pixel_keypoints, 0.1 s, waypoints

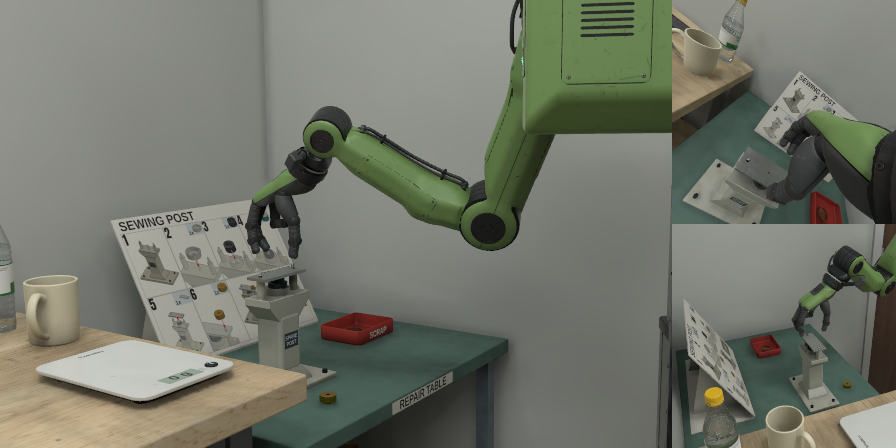R -100 39 1462, 2 98 20, -79 -11 61, 57, tips 15 10 125, 23 85 126, 6 78 124, -10 41 66. Base. Camera 1265, -2 -99 -14

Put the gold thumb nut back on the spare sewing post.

R437427500457538499421529501t500488500i496513500m499475480r500500500 B500500500
